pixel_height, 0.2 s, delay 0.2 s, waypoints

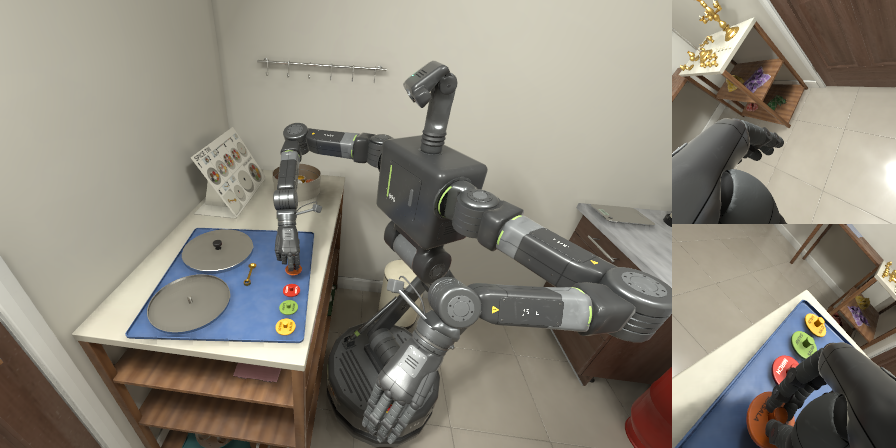R -109 699 803, 0 100 -1, 15 -1 -99, 4, tips 15 32 123, 24 51 125, 5 51 124, -10 42 56, -22 42 51. L 126 580 308, 0 100 0, 72 0 70, 96, tips 15 12 123, 21 -106 124, 4 -106 125, -13 -107 122, -28 -104 102. Base. Camera 747, 3 55 84, 100 -5 0

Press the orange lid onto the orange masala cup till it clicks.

R293238137500500500496t501514496i498492497m500495497r500499501l501499501 L390399167500500500500 B500500500
